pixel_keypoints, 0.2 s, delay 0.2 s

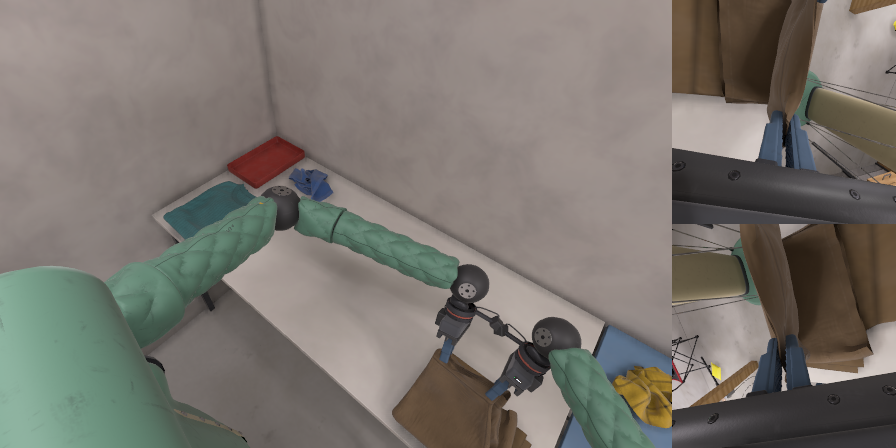R 370 397 861, -41 76 50, 59 -20 78, 7. L 275 330 915, -15 93 35, -60 20 -78, 6. Base. Camera 1124, 0 -68 -73

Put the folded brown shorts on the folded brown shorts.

R691692561655742542658733549 L626626558611689548613685541 B500500500
